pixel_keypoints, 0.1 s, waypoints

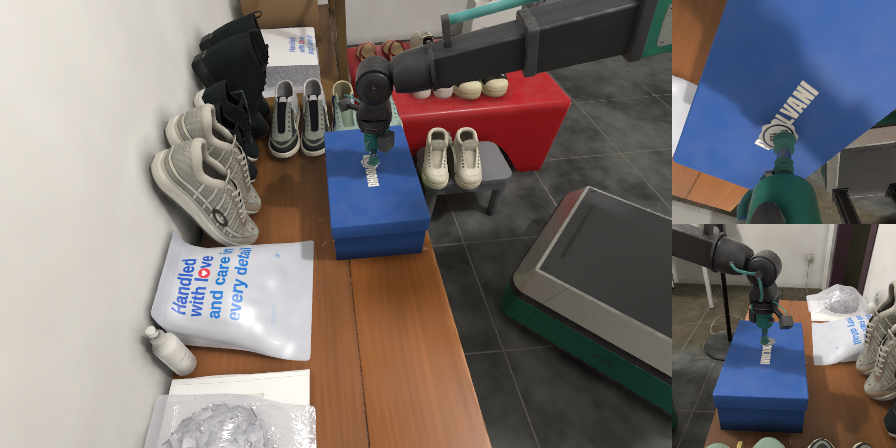R 82 -133 815, 7 65 76, 61 -63 49, 0. Camera 1101, -6 -65 -76

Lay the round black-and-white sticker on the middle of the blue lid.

R538340509535413508540406508
